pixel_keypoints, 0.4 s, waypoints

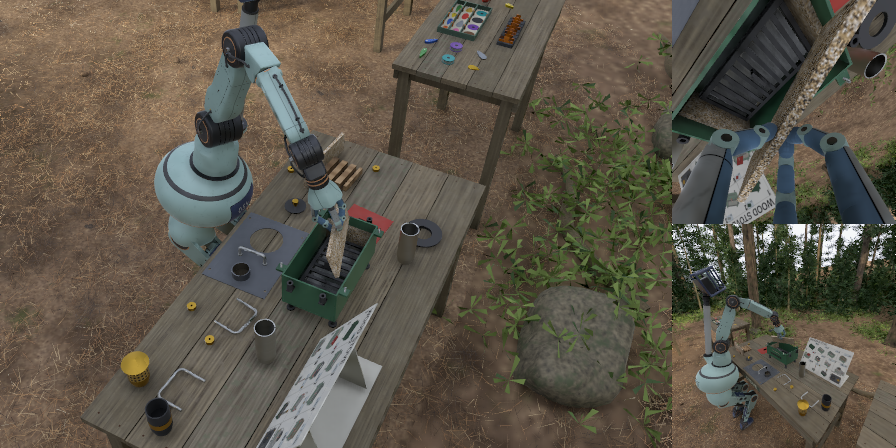R 2 6 1824, 31 76 57, 94 -14 -32, 5, tips 0 -17 146, 7 5 144, -3 5 145. Base. Camera 1575, 5 -70 -71

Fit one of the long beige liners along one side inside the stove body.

R489479528492530530508529525t500529482i471483474m529480470 B500500500
